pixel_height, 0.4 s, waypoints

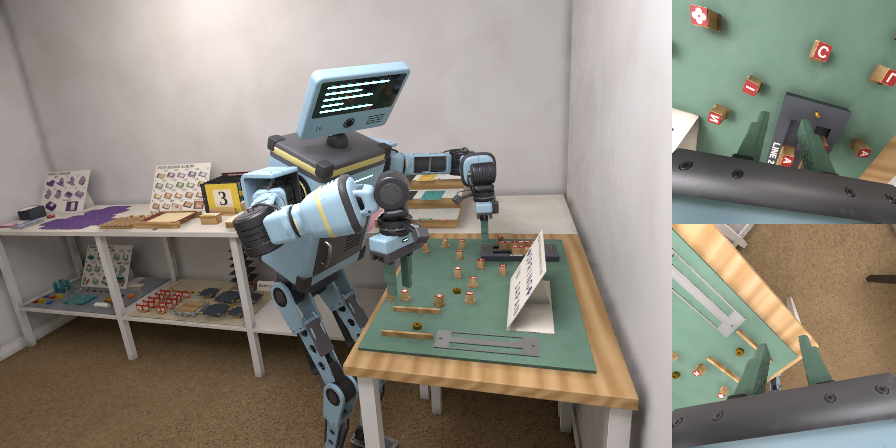R 87 421 900, 0 100 1, -75 0 -67, 36. L 432 531 1449, 1 100 -1, 26 1 97, 36. Base. Camera 633, -3 29 96, 99 11 0

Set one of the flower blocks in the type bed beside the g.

R399284214500500500500 L456253085501494502500 B500500500
